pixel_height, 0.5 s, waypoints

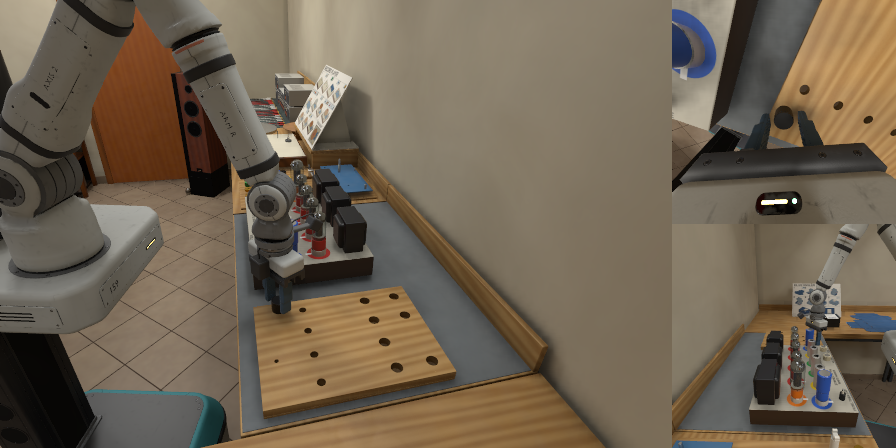R -99 487 573, 0 100 0, 69 0 -72, 39. Base. Camera 532, 1 48 88, 100 -3 0

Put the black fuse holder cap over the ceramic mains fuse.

R277300041500500500496 B500500500
